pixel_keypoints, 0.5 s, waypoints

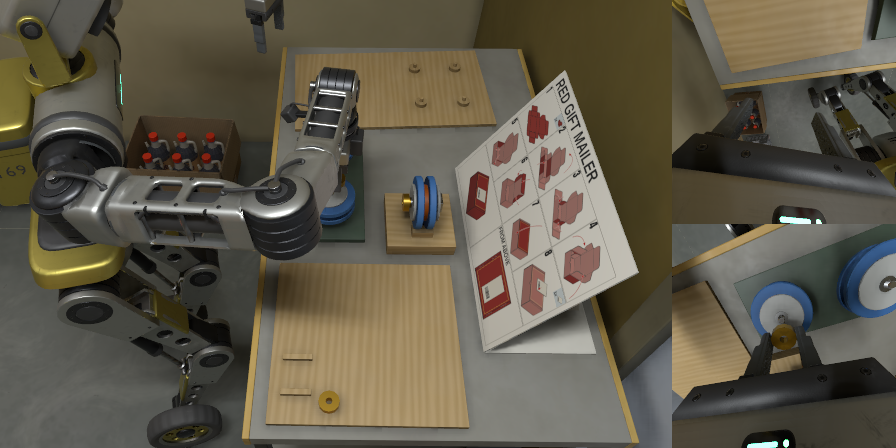R 1 -87 1051, 0 60 80, 10 -80 59, 33. L -147 -423 1271, 0 60 80, -36 75 -56, 83. Base. Camera 909, 0 -60 -80

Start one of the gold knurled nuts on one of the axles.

R492368513491451514494422510 L429146500 B500500500
